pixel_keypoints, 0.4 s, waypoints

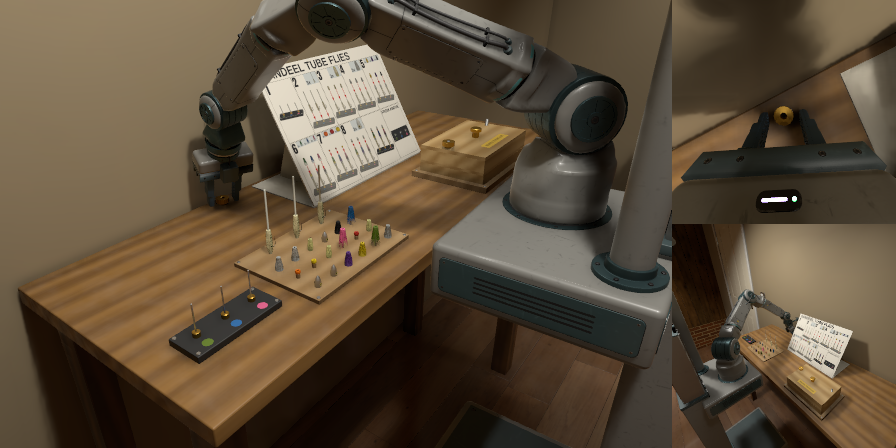R -239 -58 1138, -15 70 70, 87 -24 43, 43. Base. Camera 480, -3 -89 -46

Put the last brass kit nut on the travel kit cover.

R387391500379461505395455495
